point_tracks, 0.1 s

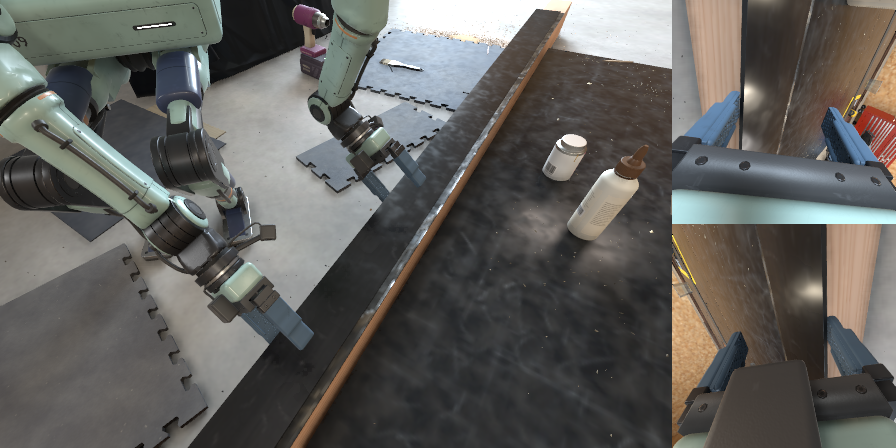R -73 166 506, 66 74 17, -50 26 83, 94. L 134 -75 705, 67 73 17, 49 -26 -83, 94. Camera 678, -5 -66 -75
0: (228.6, 277.6, 0.486)
1: (301.8, 335.2, 0.459)
2: (272.4, 334.3, 0.553)
10: (362.0, 142.8, 0.684)
11: (419.0, 176.8, 0.657)
12: (383.0, 196.1, 0.752)

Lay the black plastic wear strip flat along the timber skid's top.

0: (228.1, 278.6, 0.491)
1: (300.5, 335.6, 0.464)
2: (271.5, 334.7, 0.558)
10: (360.8, 144.4, 0.689)
11: (417.2, 178.3, 0.662)
12: (381.7, 197.2, 0.757)
